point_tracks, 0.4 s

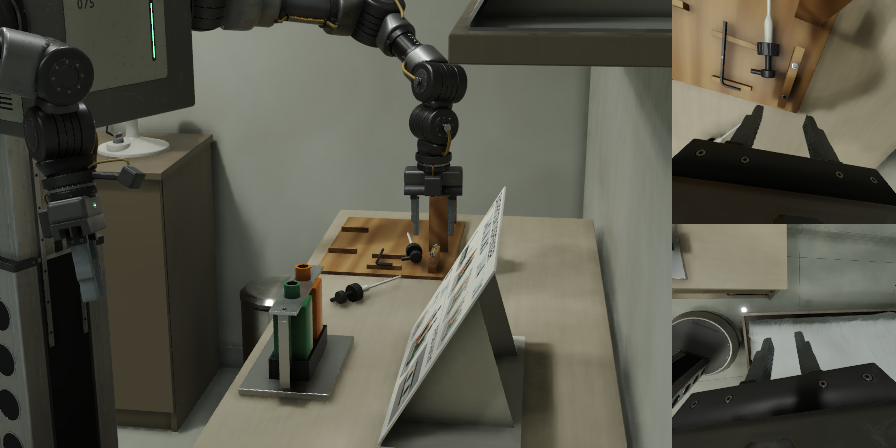R -313 85 1421, 19 98 7, 3 6 -100, 30. L 190 9 2153, 2 96 29, 99 1 -12, 56. Camera 733, -1 -96 -29
0: (72.7, 197.6, 1.413)
1: (95.7, 286.7, 1.446)
2: (88.2, 291.5, 1.396)
10: (432.6, 167.9, 2.119)
11: (452.1, 228.0, 2.149)
12: (412.8, 227.5, 2.158)

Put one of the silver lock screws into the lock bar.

0: (72.5, 197.9, 1.413)
1: (95.5, 287.1, 1.446)
2: (88.0, 291.8, 1.396)
10: (432.6, 170.1, 2.135)
11: (451.1, 229.4, 2.168)
12: (412.2, 229.5, 2.170)
